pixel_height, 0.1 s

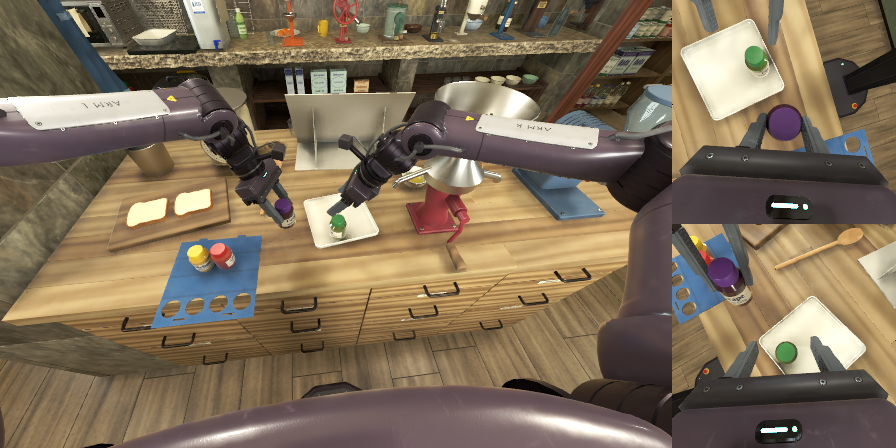R 6 437 440, -54 82 20, 35 0 94, 75. L -134 439 406, 40 91 -10, -25 0 -97, 49. Base. Camera 586, 0 77 64, 100 0 0

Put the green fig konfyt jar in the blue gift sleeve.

R337209112500501500500 L282209148500500500490 B500500500
